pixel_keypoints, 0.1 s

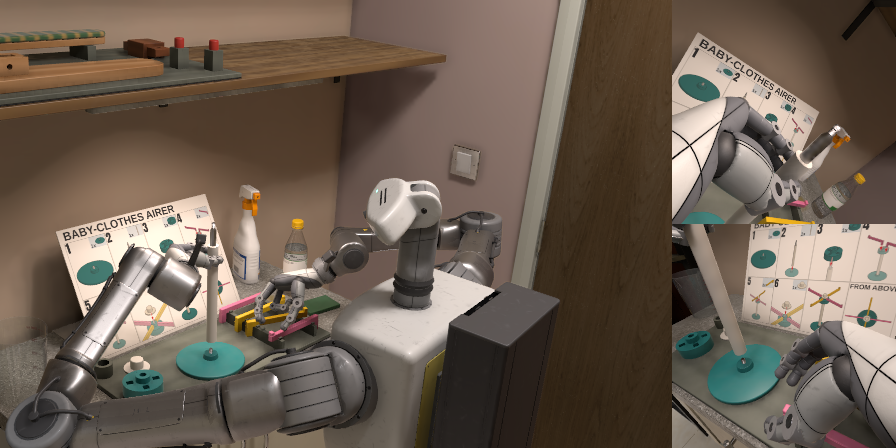R -142 217 1718, -36 89 -27, -88 -23 41, 44, tips 14 21 134, 26 81 135, 6 81 135, -11 43 71. L -262 69 1593, 53 2 85, 81 27 -52, 17, tips 16 -33 134, 26 -65 136, 6 -66 135, -11 -47 60. Base. Camera 922, 8 -93 -36

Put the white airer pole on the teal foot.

R456570500449649499424635500t500500500i500500500m500501500r500500500 L334552501378553503371548498t501477492i498512496m500510496r500500500 B500500500
